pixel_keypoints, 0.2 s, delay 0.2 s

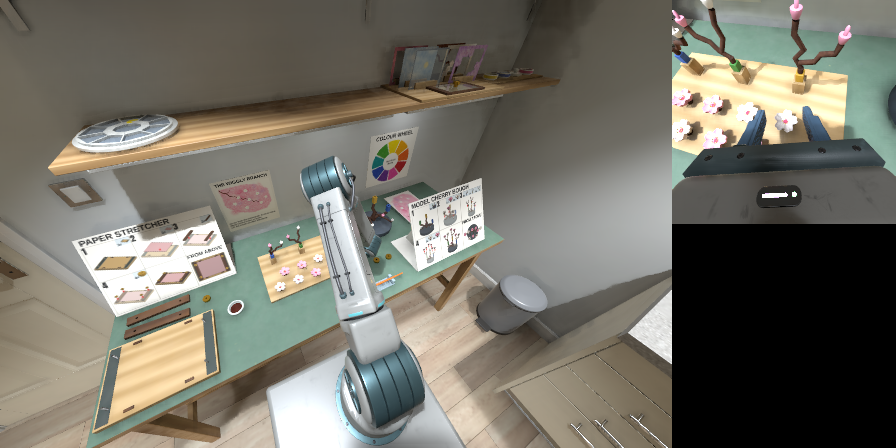R -3 97 961, -53 11 84, 72 -48 51, 52. Camera 811, 0 -73 -69

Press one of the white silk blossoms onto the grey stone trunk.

R515531502492539502504526502
